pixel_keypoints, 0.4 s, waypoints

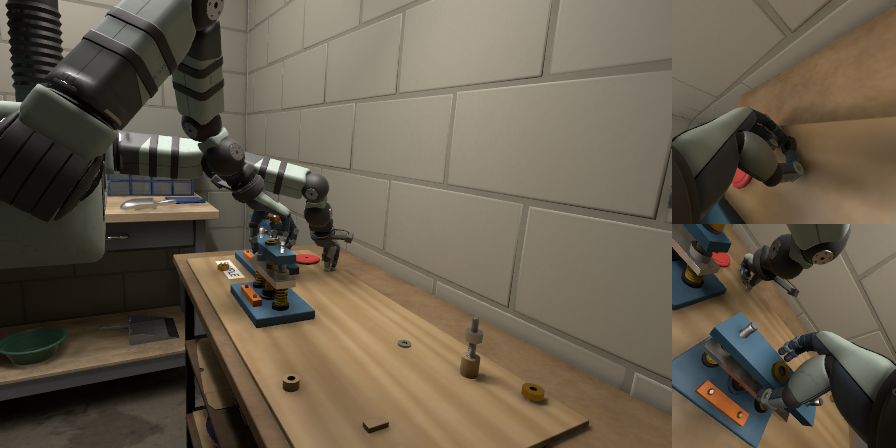R -133 43 849, -5 98 18, 89 -4 46, 55, tips 13 6 104, 20 73 105, 5 73 106, -8 34 54. L -14 129 1142, -6 98 20, -29 18 -94, 10, tips 14 -23 91, 15 -54 92, 5 -37 62, -8 -34 55. Base. Camera 353, 6 -98 -19

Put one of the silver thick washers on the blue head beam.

R436443500420531501451528498t500499500i500500500r500500502 L496506499492570503495568495t501496498i500504498m500500496r500500497 B500500500
